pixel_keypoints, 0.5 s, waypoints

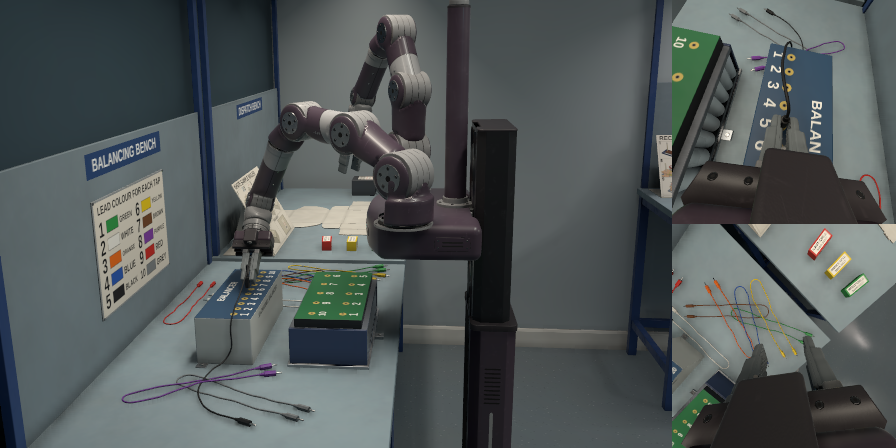R 41 -173 2207, -17 90 39, 67 -19 72, 50. L -214 132 1757, -7 85 -53, -99 -1 12, 10. Base. Camera 696, -2 -97 -24

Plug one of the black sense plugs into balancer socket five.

R519359500505417500519412500 L419522500408585500416585500 B500500500
